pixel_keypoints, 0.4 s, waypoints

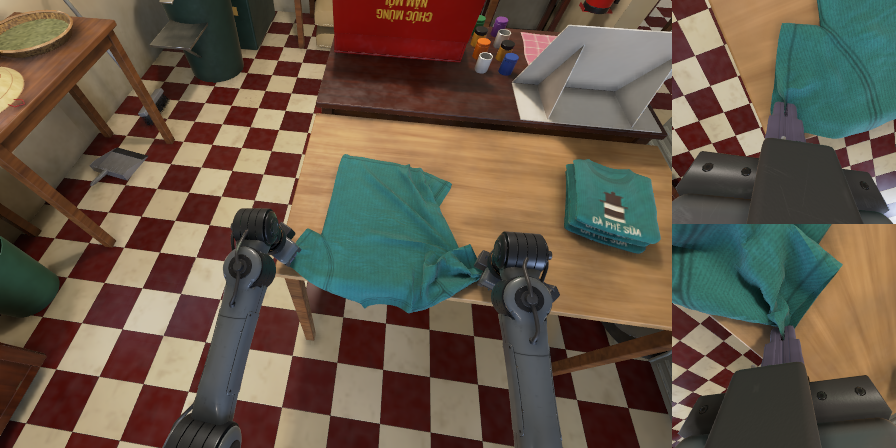R 352 126 742, 17 37 91, 51 -83 24, 4. L -116 76 787, 16 34 93, 80 51 -32, 2. Base. Head 8 58. Camera 1506, 0 -53 -85

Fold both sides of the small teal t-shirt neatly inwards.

R667560498646591495653568501 L436524500455547502450542499 E499500
